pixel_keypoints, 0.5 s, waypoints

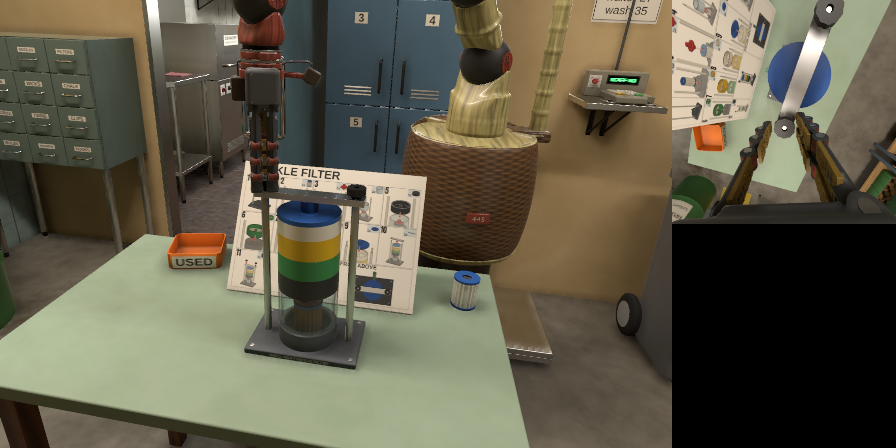R -123 -83 799, -4 92 40, 19 40 -90, 40. Camera 572, 4 -92 -40

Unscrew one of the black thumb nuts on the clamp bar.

R427321500443422490413431511
